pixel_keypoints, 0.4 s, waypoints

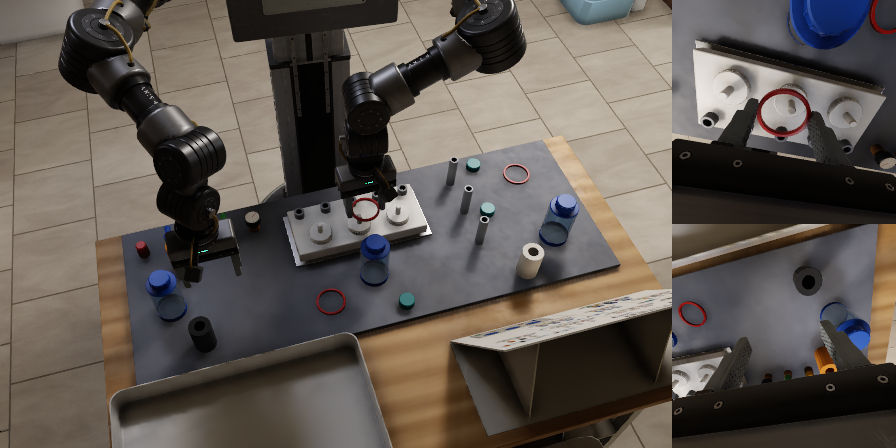R -221 89 1198, 3 60 80, -96 23 -14, 80. L 60 -34 1373, 3 59 81, -96 24 -14, 58. Base. Camera 1200, -3 -59 -81

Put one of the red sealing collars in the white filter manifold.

R364515500 L522416504506479504538468504
